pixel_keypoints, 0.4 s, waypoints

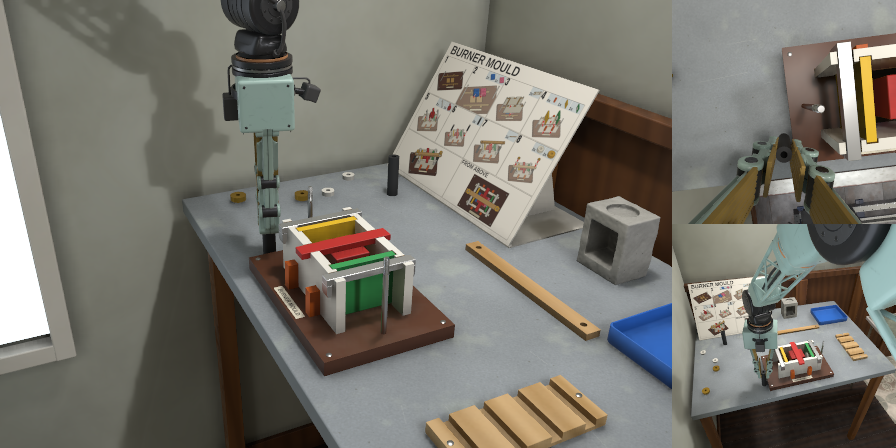R -111 -13 1108, -1 89 45, 18 45 -88, 20. Base. Camera 571, 0 -89 -45

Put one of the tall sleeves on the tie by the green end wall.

R428297454432403453432413460
